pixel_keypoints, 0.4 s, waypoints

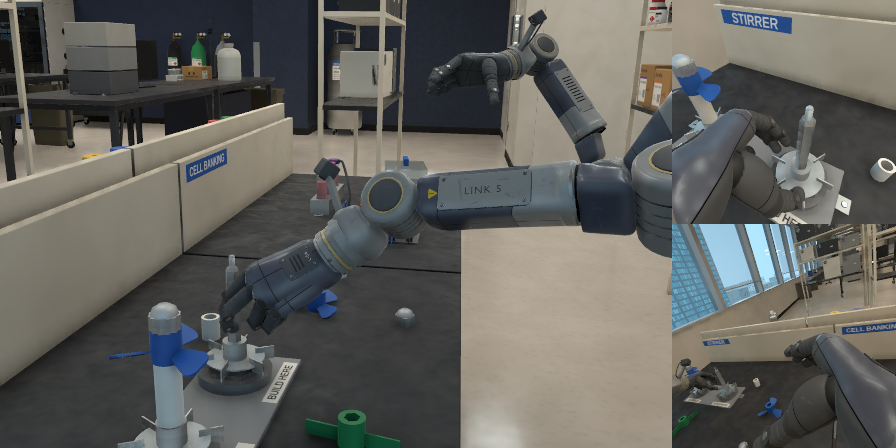R 242 -253 1236, -34 70 -62, -93 -33 14, 96, tips 15 -12 123, 21 106 124, 4 106 125, -13 107 122, -28 104 102. L -105 116 847, -37 66 66, 81 -12 57, 50, tips 15 -14 124, 24 -79 126, 6 -80 125, -10 -40 66, -22 -39 60. Base. Camera 438, 1 -97 -26

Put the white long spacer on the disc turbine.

R639247500 L508476521496560520449574518t500500500i500500500m500500500r500500500l500499500
